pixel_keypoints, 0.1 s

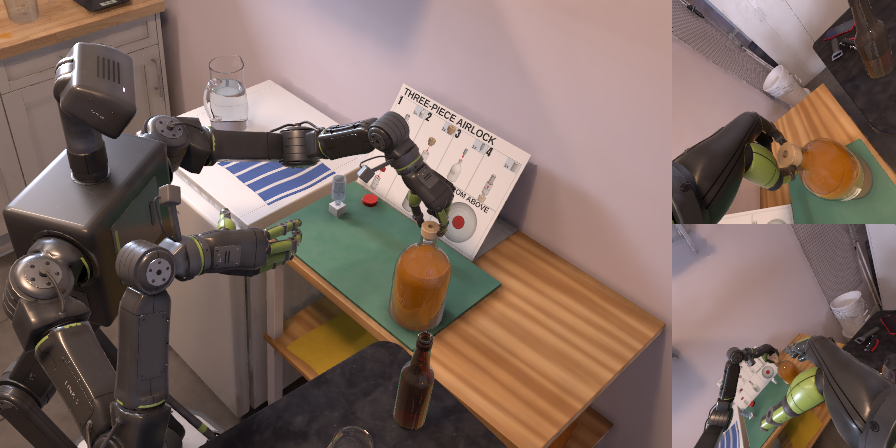R -121 -5 1171, 19 -36 91, 97 19 -13, 96, tips 15 -12 123, 21 106 124, 4 106 125, -13 107 122, -28 104 102. L 197 6 1523, 12 71 70, -76 -39 53, 18, tips 15 -24 124, 16 -69 125, 6 -45 62, -10 -43 56, -22 -42 51. Base. Camera 1266, 5 -75 -66

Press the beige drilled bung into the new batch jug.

R401539500 L591444504589505502598511507t503475493i503525492m500500501r500500500l500500500
